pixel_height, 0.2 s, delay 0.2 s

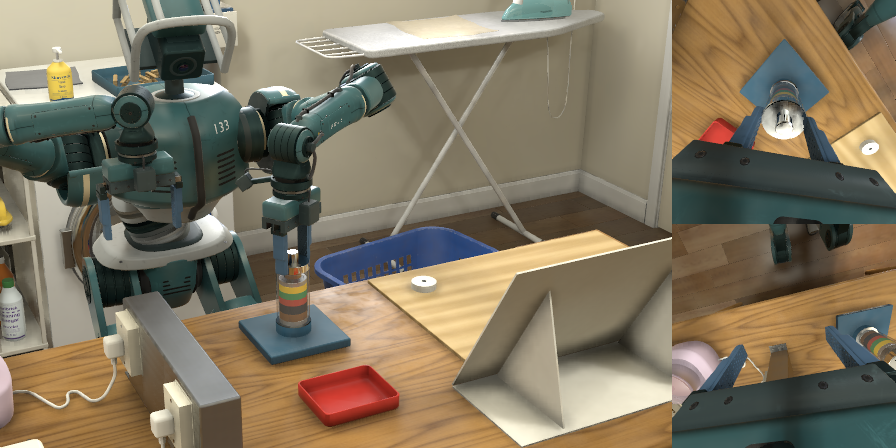R -328 694 1681, 0 100 0, 89 0 45, 110. L -74 752 1666, 0 100 0, 52 0 85, 57. Base. Camera 902, 0 38 92, 100 0 0

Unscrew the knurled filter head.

R142225208 L291259150501398500490 B500500500
